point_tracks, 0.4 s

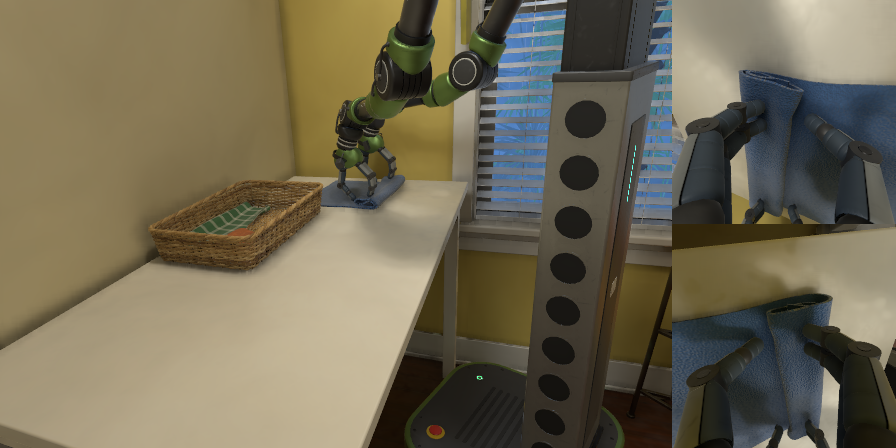R 157 -163 1559, 36 91 19, 83 -22 -51, 44, tips 0 -32 146, 12 29 147, -12 29 147. L 78 -93 1392, 37 91 19, -83 23 51, 42, tips 0 32 145, 12 -29 146, -12 -26 147. Base. Camera 1220, -7 -93 -35
0: (369.1, 141.5, 1.536)
1: (373.2, 177.5, 1.575)
2: (389.7, 172.4, 1.543)
3: (0.000, -0.032, 0.146)
4: (0.012, 0.029, 0.147)
5: (-0.012, 0.029, 0.147)
10: (346.3, 155.2, 1.369)
11: (351.9, 195.0, 1.408)
12: (369.5, 189.7, 1.377)
13: (0.000, 0.032, 0.145)
14: (0.012, -0.029, 0.146)
15: (-0.012, -0.026, 0.147)
base: (0.000, 0.000, 0.000)

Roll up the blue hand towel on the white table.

0: (374.1, 132.3, 1.517)
1: (368.7, 168.2, 1.570)
2: (387.9, 167.4, 1.540)
3: (0.000, -0.034, 0.145)
4: (0.012, 0.033, 0.146)
5: (-0.012, 0.032, 0.147)
10: (351.5, 144.9, 1.350)
11: (346.6, 184.6, 1.403)
12: (367.4, 184.0, 1.373)
13: (0.000, 0.034, 0.145)
14: (0.012, -0.032, 0.146)
15: (-0.012, -0.032, 0.146)
